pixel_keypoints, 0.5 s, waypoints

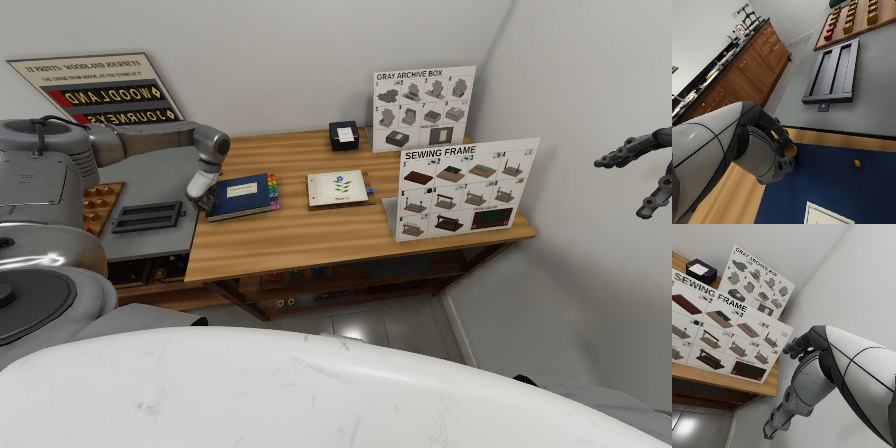R 529 -73 412, 0 54 84, 16 -83 53, 104, tips 9 -10 133, 25 112 135, 7 113 135, -11 113 131. L -438 -66 787, 0 54 84, 60 -67 43, 9, tips 17 -39 133, 26 -71 136, 6 -57 131, -11 -45 61. Base. Head 9 57. Camera 1562, 0 -54 -84

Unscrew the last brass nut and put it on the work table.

R868350497803480498768406498 L356436502374469499375475503t504468484i496522492m500507496r500498499 B500500500
